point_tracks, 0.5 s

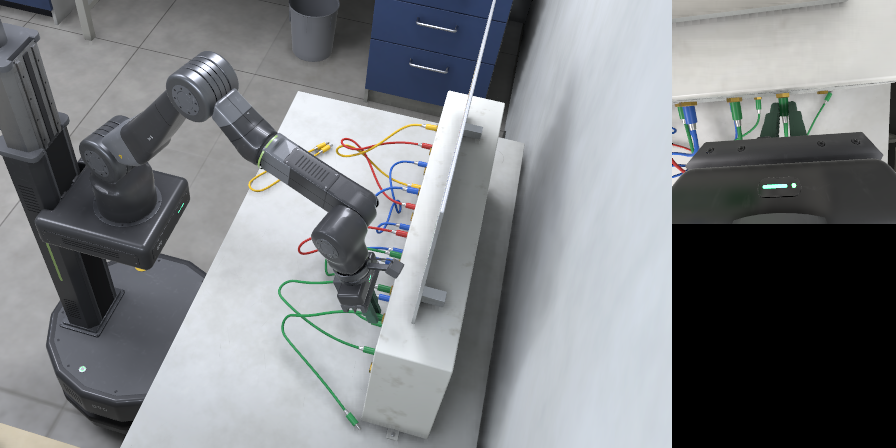R 73 174 1410, 31 69 65, -28 72 -64, 12. Base. Camera 2190, 6 -65 -76
0: (354.5, 272.3, 1.332)
1: (374.3, 305.6, 1.420)
2: (370.3, 318.8, 1.400)
base: (0.000, 0.000, 0.000)

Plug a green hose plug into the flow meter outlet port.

0: (353.5, 271.8, 1.331)
1: (374.4, 301.6, 1.426)
2: (368.3, 321.9, 1.394)
base: (-0.001, 0.000, 0.000)
